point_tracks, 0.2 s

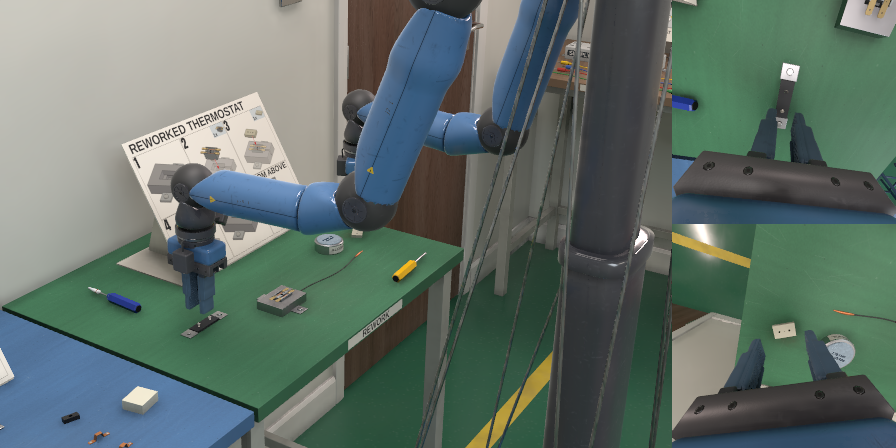R 47 -33 2178, -1 91 41, -10 40 -91, 54. L -242 139 1810, -1 91 41, 84 23 -50, 22. Base. Camera 916, 1 -91 -41
0: (358.1, 154.6, 2.129)
1: (358.5, 201.0, 2.212)
2: (355.6, 214.5, 2.145)
10: (195.0, 240.3, 1.761)
11: (207.5, 304.9, 1.800)
12: (189.4, 298.7, 1.820)
base: (0.000, 0.000, 0.000)

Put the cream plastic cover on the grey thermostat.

0: (357.9, 160.3, 2.135)
1: (358.3, 206.5, 2.217)
2: (355.5, 220.1, 2.150)
10: (195.2, 240.4, 1.761)
11: (207.6, 305.0, 1.800)
12: (189.5, 298.8, 1.820)
